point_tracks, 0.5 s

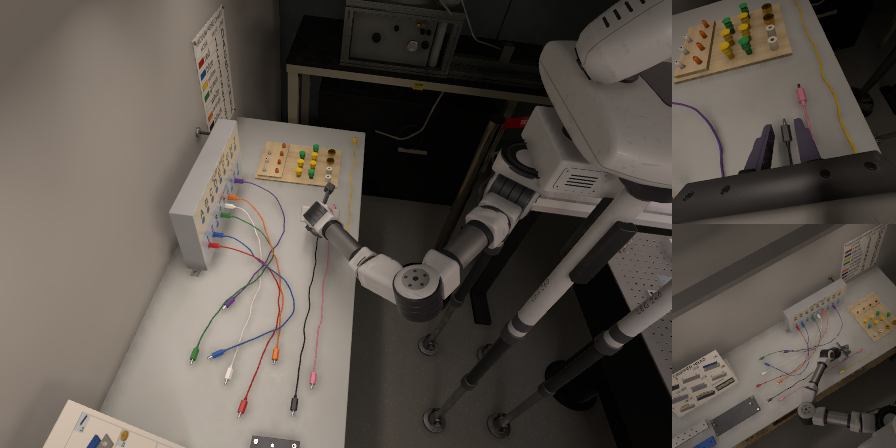R -47 -29 1253, -1 -4 100, 99 11 1, 29. Base. Camera 1760, 9 -67 -74
0: (319.1, 214.8, 1.133)
1: (312.7, 213.2, 1.253)
2: (327.9, 214.8, 1.253)
base: (0.000, 0.000, 0.000)

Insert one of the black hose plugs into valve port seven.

0: (317.8, 221.5, 1.153)
1: (311.9, 219.3, 1.272)
2: (326.7, 221.0, 1.273)
